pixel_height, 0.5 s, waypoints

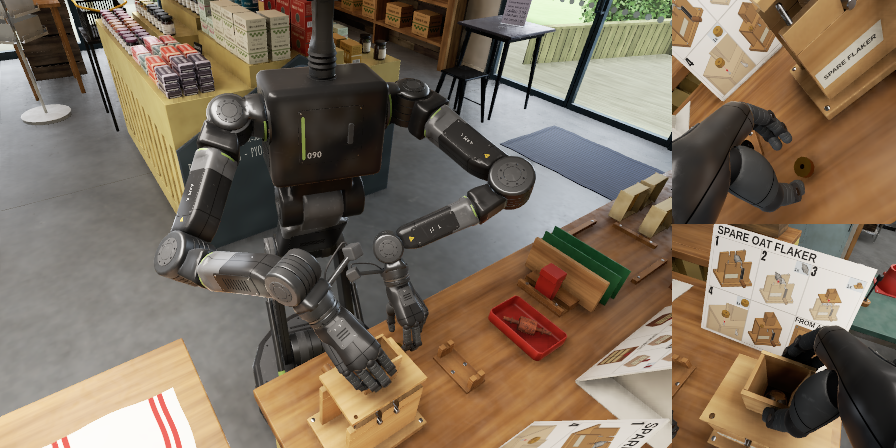R 88 652 453, 38 89 25, 55 0 -84, 49, tips 15 14 124, 21 79 126, 4 79 125, -13 79 122, -27 75 109. L 171 829 638, 1 100 0, -47 0 88, 45, tips 15 -17 124, 23 -77 125, 6 -76 126, -10 -40 66, -21 -39 60. Base. Camera 884, 2 61 79, 100 -3 0

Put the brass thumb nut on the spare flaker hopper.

R374361223501500499485t502522496i499487498m500493499r500497500l500500500 L397342031500500501476t501489498i500507500m500507498r500501499l500500499 B500500500
